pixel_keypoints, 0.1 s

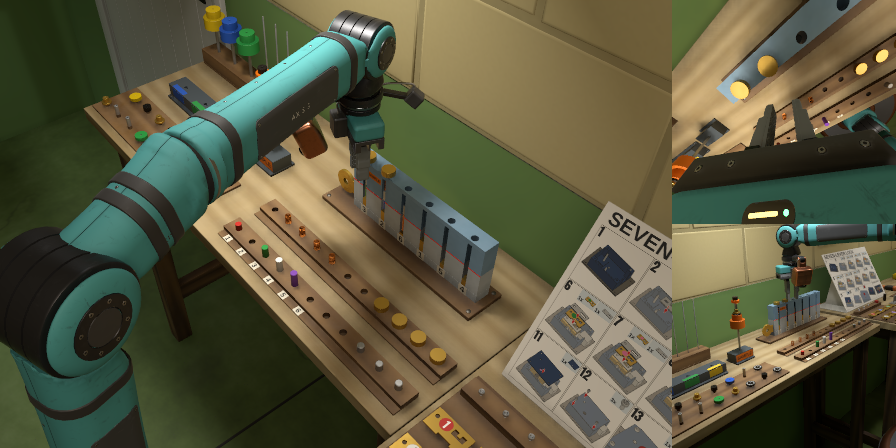R 39 -95 1142, 2 72 69, 26 67 -70, 24. Camera 885, -1 -72 -70

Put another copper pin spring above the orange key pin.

R483322515483399513488423514
